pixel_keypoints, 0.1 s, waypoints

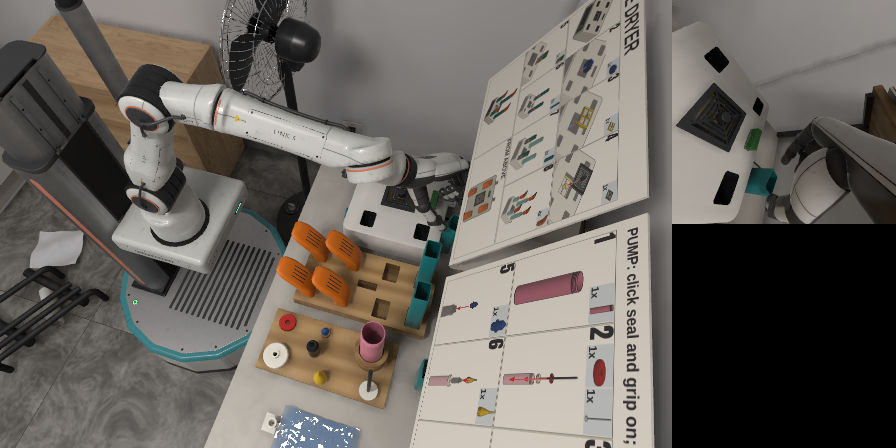R 255 -29 1000, 49 71 51, 63 -69 36, 35, tips 21 27 177, 22 106 178, 9 62 105, -14 57 93, -30 55 85. Base. Camera 979, -4 -50 -87

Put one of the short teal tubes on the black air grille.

R593424505607499502621471504t500500500i500500500m500500500r500500500l500500500 B500500500
